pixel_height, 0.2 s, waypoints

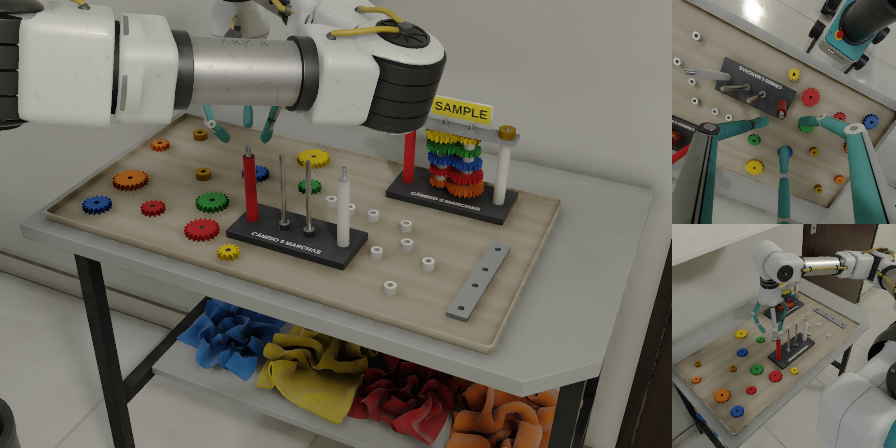R -132 573 1115, 0 100 -1, -87 0 50, 51, tips 0 -32 200, 28 16 200, -28 16 200. Base. Camera 739, 0 55 83, 100 0 0

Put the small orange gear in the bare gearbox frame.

R217128144501499500501i500500500m500500500 B500500500
